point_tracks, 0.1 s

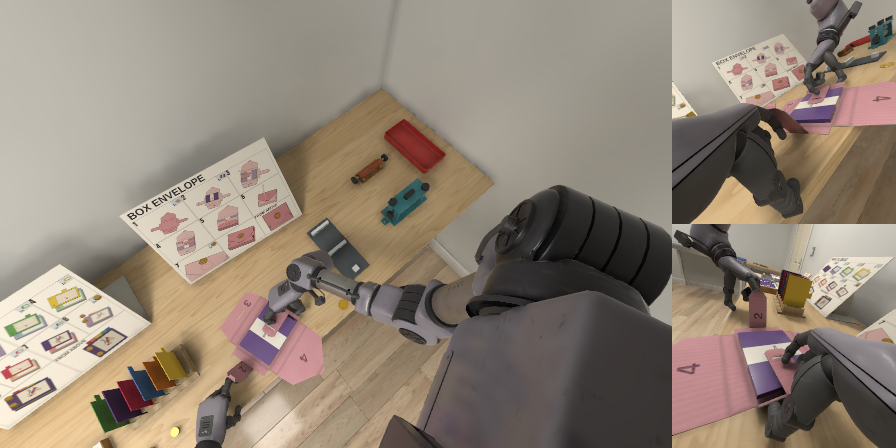R -153 279 916, -2 71 70, -96 19 -22, 37, tips 15 11 114, 24 82 116, 5 43 74, -11 40 66, -27 38 59. L -273 466 834, 15 4 99, 23 97 -7, 37, tips 15 -11 114, 24 -82 116, 5 -43 74, -11 -40 66, -27 -38 59. Base. Camera 1768, 0 -38 -93
0: (280.0, 293.7, 0.832)
1: (293.5, 313.3, 0.922)
2: (274.8, 318.1, 0.910)
3: (0.015, 0.011, 0.114)
4: (0.024, 0.082, 0.116)
5: (0.005, 0.043, 0.074)
6: (-0.011, 0.040, 0.066)
7: (-0.027, 0.038, 0.059)
10: (211.2, 419.3, 0.716)
11: (237.4, 403.5, 0.832)
12: (233.1, 382.5, 0.836)
13: (0.015, -0.011, 0.114)
14: (0.024, -0.082, 0.116)
15: (0.005, -0.043, 0.074)
16: (-0.011, -0.040, 0.066)
17: (-0.027, -0.038, 0.059)
base: (0.000, 0.000, 0.000)

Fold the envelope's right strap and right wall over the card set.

0: (280.0, 293.8, 0.833)
1: (293.5, 313.3, 0.923)
2: (275.1, 318.1, 0.911)
3: (0.016, 0.011, 0.114)
4: (0.024, 0.081, 0.117)
5: (0.005, 0.043, 0.073)
7: (-0.027, 0.037, 0.059)
10: (221.4, 406.2, 0.727)
11: (246.5, 390.7, 0.845)
12: (242.8, 370.3, 0.846)
13: (0.015, -0.012, 0.114)
